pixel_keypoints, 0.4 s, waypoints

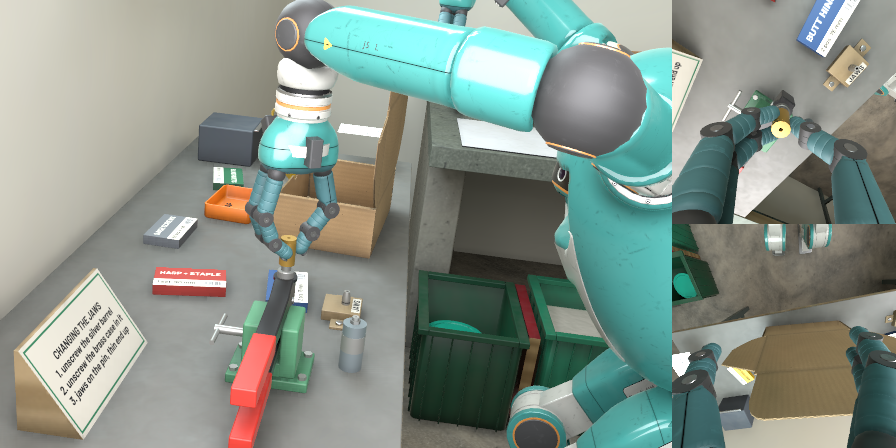R 178 -252 1280, -10 93 35, -23 32 -92, 126, tips 0 -75 146, 12 74 147, -12 74 147. L -51 21 909, -10 93 36, 88 -8 46, 7, tips 0 12 145, 12 -12 146, -12 -11 146. Base. Camera 480, 10 -93 -35

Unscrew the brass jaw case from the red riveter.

R621150500 L461372501454519504450529498t500484493i500511495m500509497 B500500500
